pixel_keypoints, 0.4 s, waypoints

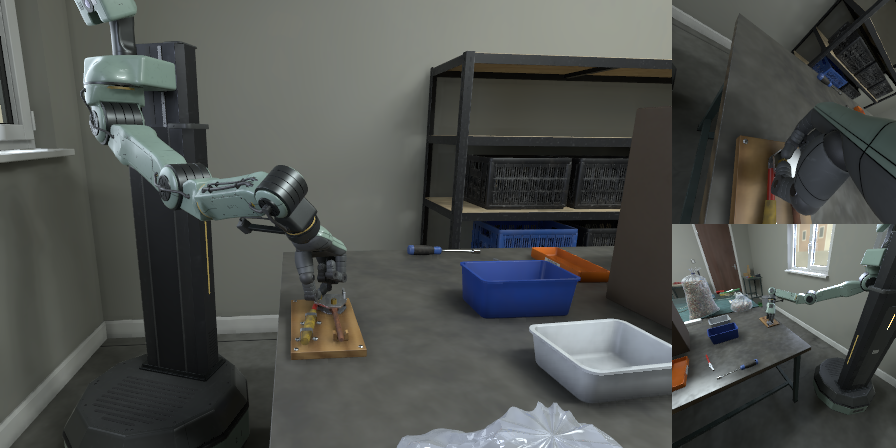R -29 152 830, 11 99 13, 44 -17 88, 0, tips 22 43 128, 25 67 130, 8 54 76, -14 52 68. Base. Camera 361, 1 -98 -22

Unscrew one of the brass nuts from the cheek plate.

R478525501482613502488608499t500499500i500502500m500500500r500499500 B500500500
